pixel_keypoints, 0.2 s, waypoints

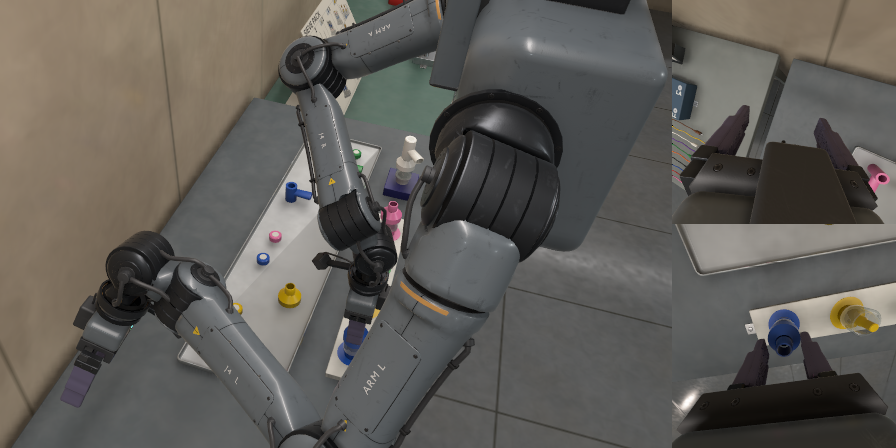R 41 190 1131, -9 72 69, 25 -65 72, 46. L -356 214 879, -49 78 39, 5 -42 91, 94. Base. Camera 1010, 9 -72 -68

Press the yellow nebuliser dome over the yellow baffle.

R524564490512649490521610491 L284629501 B500500500
